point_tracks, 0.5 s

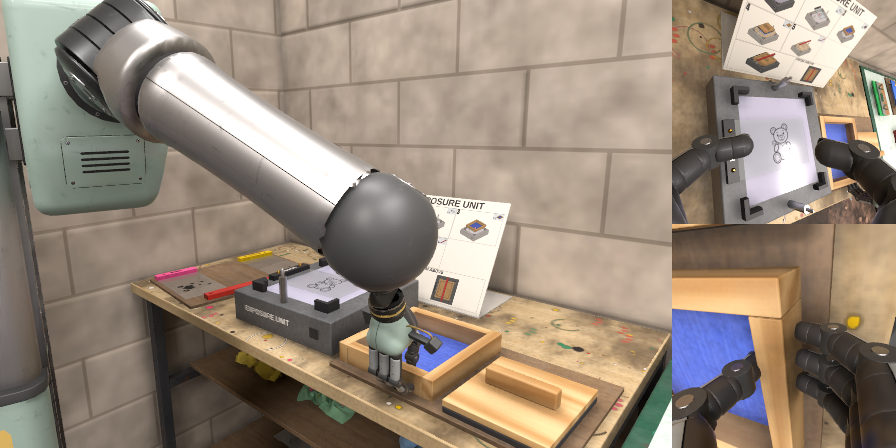R 121 265 848, 23 84 49, -64 51 -57, 19, tips 0 -21 144, 23 16 146, 0 15 146, -23 15 146. L -165 -130 1255, 80 56 20, 47 -39 -79, 42, tips 0 31 129, 23 -102 129, 0 -29 131, -23 -103 129. Base. Camera 477, -2 -98 -21
0: (390.8, 322.1, 0.789)
1: (408.7, 364.2, 0.859)
2: (396.4, 379.3, 0.837)
3: (0.000, -0.021, 0.144)
4: (0.023, 0.016, 0.146)
5: (0.000, 0.015, 0.146)
6: (-0.023, 0.015, 0.146)
10: (233.9, 146.9, 1.231)
11: (276.7, 168.2, 1.230)
12: (268.1, 179.4, 1.280)
13: (0.000, 0.031, 0.129)
14: (0.023, -0.102, 0.129)
15: (0.000, -0.029, 0.131)
16: (-0.023, -0.103, 0.129)
base: (0.000, 0.000, 0.000)

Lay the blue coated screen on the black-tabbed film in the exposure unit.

0: (390.2, 321.2, 0.790)
1: (406.2, 365.5, 0.857)
2: (398.5, 375.0, 0.843)
3: (0.000, 0.008, 0.130)
4: (0.023, 0.001, 0.140)
5: (0.000, 0.000, 0.140)
6: (-0.023, -0.001, 0.140)
10: (233.9, 146.9, 1.231)
11: (277.2, 167.6, 1.228)
12: (267.7, 180.0, 1.282)
13: (0.000, 0.037, 0.135)
15: (0.000, -0.037, 0.138)
16: (-0.023, -0.102, 0.130)
base: (0.000, 0.000, -0.001)
